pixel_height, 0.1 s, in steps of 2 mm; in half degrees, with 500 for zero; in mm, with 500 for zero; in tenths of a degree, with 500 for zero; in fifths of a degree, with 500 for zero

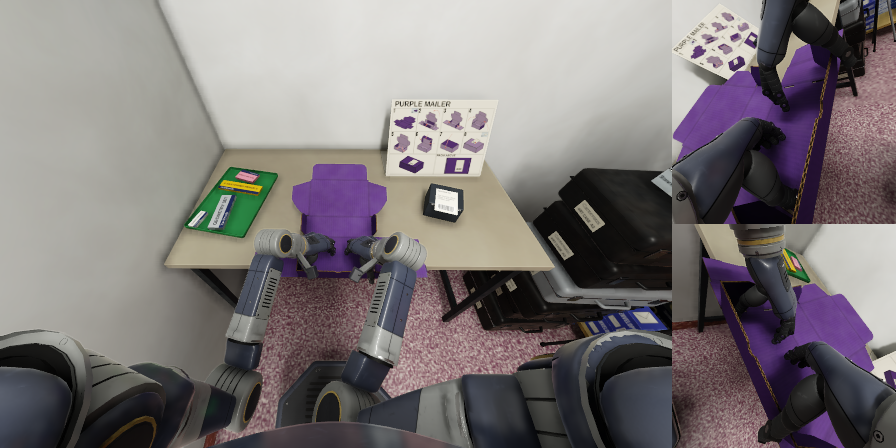R 70 612 321, 2 100 -3, -54 4 84, 96, tips 16 -14 122, 21 105 124, 4 106 126, -13 107 122, -29 105 102. L -51 643 352, -1 100 1, -74 0 -67, 81, tips 15 1 124, 21 -95 126, 4 -95 125, -12 -95 121, -27 -94 107. Base. Head 0 52. Camera 1460, 0 79 62, 100 0 0

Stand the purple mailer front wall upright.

R358263423499500499500t498505501i500500500m500500500r500499500l500500500 L318263402495500504485t500500500i500501500m499511502r500501500l500498500 B500500500 E500500
